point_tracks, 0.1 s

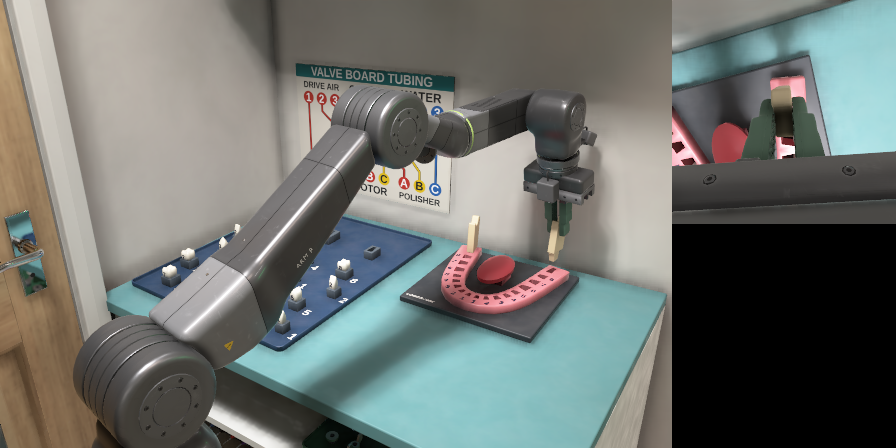R 409 5 1145, 19 84 51, 68 27 -68, 13. Base. Camera 595, -4 -92 -40
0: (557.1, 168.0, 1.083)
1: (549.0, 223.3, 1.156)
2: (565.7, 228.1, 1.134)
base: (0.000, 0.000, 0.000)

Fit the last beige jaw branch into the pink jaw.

0: (556.6, 169.5, 1.084)
1: (551.9, 225.6, 1.153)
2: (562.0, 228.5, 1.139)
